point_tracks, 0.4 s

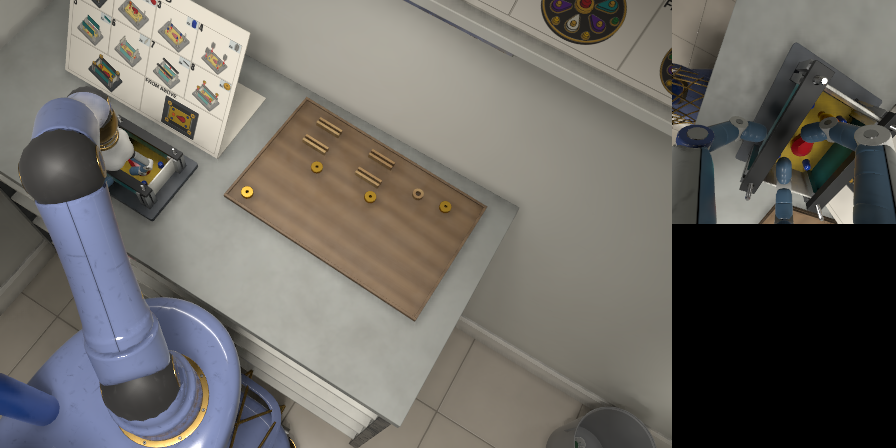R -441 -107 1287, -11 34 93, 53 -77 34, 41, tips 0 -29 133, 24 14 132, -25 14 133. Base. Camera 2079, 7 -40 -91
0: (105.3, 143.6, 1.175)
1: (108.7, 181.7, 1.276)
2: (128.3, 159.3, 1.297)
3: (0.000, -0.029, 0.133)
4: (0.024, 0.014, 0.132)
5: (-0.025, 0.014, 0.133)
base: (0.000, 0.000, 0.000)

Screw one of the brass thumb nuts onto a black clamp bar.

0: (100.4, 134.2, 1.150)
1: (104.7, 175.4, 1.250)
2: (125.4, 152.2, 1.272)
4: (0.026, 0.015, 0.132)
5: (-0.026, 0.015, 0.133)
